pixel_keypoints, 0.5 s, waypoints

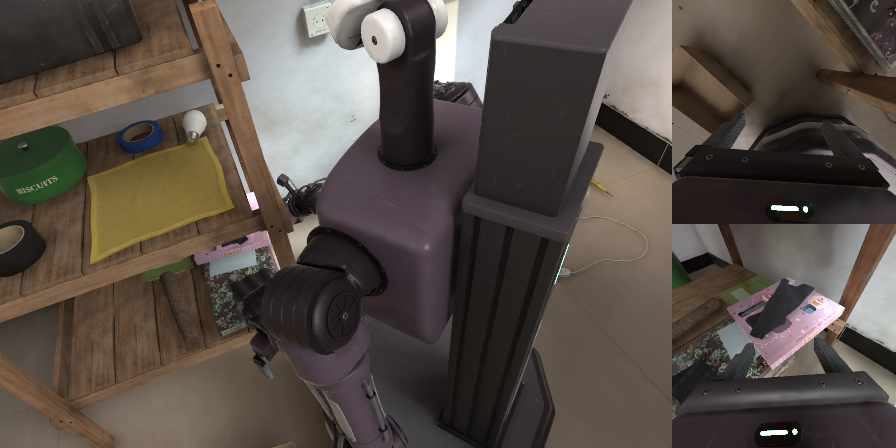R -195 -23 1336, -71 21 67, 37 -70 61, 85. L -124 309 1090, 13 69 71, 54 -65 53, 110. Base. Camera 1285, -13 -69 -71

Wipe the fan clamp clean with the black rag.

R424467539392499537408464535 L436652500 B500500500
